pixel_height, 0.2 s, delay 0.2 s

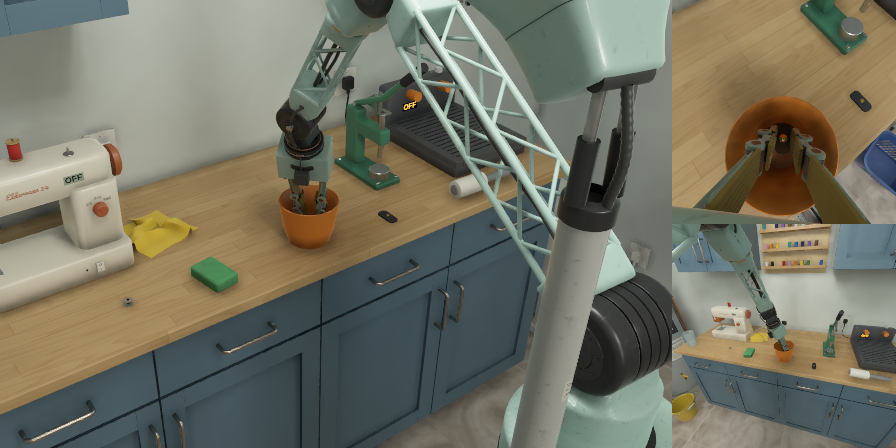R -39 1027 1653, 6 94 32, 99 -1 -15, 27. Camera 1093, 1 54 84, 100 -2 0

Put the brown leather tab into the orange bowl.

R309222038501500501491
